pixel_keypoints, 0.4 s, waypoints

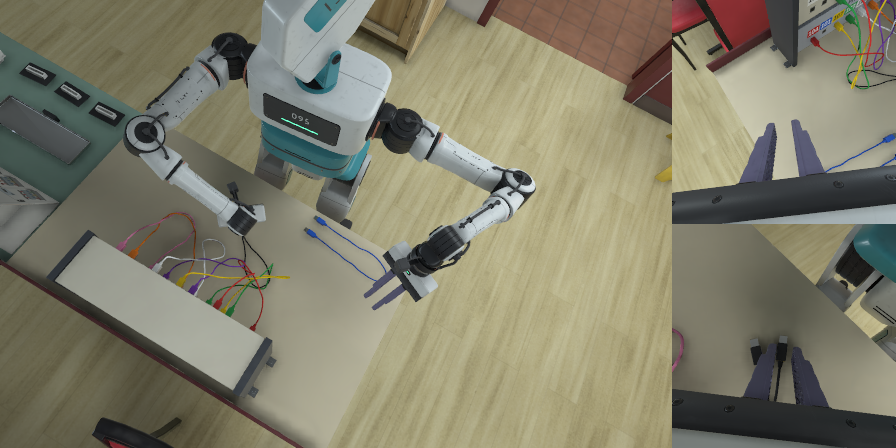R -295 -45 1389, -21 -14 97, 97 -13 20, 24. L 93 185 1103, -53 56 63, -56 -80 24, 24. Base. Camera 2099, 13 -37 -92

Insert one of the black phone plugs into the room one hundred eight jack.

R405485503402478505408478501 L567575500 B500500500
